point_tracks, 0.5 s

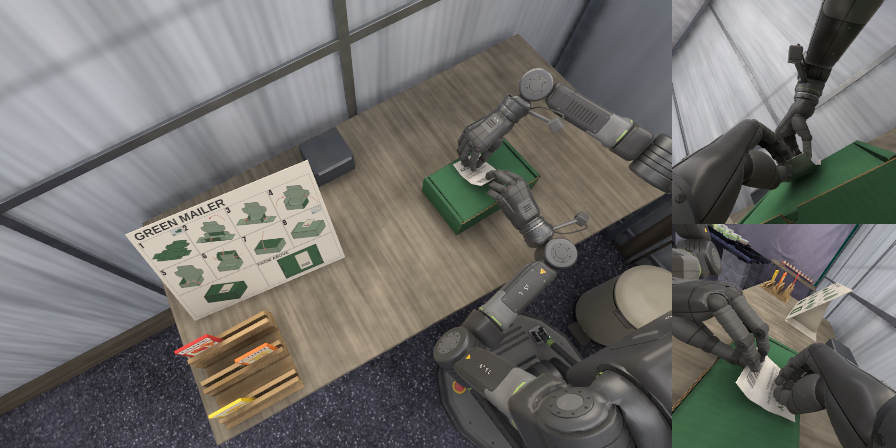R 353 -150 1017, 1 55 83, -90 36 -23, 2, tips 16 39 124, 21 56 125, 4 57 125, -12 57 122, -27 59 110. L 381 -110 971, -39 -50 77, 37 68 63, 0, tips 14 -39 125, 23 -52 125, 6 -54 125, -10 -43 56, -22 -42 51. Base. Camera 1008, -11 -38 -92
0: (489.8, 127.7, 0.917)
1: (478.5, 162.0, 1.019)
2: (471.3, 164.8, 1.014)
3: (0.016, 0.039, 0.124)
4: (0.021, 0.056, 0.125)
5: (0.004, 0.057, 0.125)
6: (-0.012, 0.057, 0.122)
7: (-0.027, 0.059, 0.110)
10: (530.9, 200.4, 0.879)
11: (493.4, 180.6, 0.978)
12: (492.4, 174.3, 0.965)
13: (0.014, -0.039, 0.125)
14: (0.023, -0.052, 0.125)
15: (0.006, -0.054, 0.125)
16: (-0.010, -0.043, 0.056)
17: (-0.022, -0.042, 0.051)
base: (0.000, 0.000, 0.000)

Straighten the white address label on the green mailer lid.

0: (488.9, 131.1, 0.926)
1: (479.3, 164.3, 1.029)
2: (469.5, 168.2, 1.022)
3: (0.013, 0.031, 0.126)
4: (0.021, 0.056, 0.126)
5: (0.005, 0.057, 0.125)
10: (531.9, 200.7, 0.876)
11: (494.8, 184.6, 0.982)
12: (492.6, 170.7, 0.954)
13: (0.015, -0.024, 0.124)
14: (0.023, -0.067, 0.125)
15: (0.006, -0.068, 0.125)
16: (-0.010, -0.040, 0.060)
17: (-0.022, -0.041, 0.054)
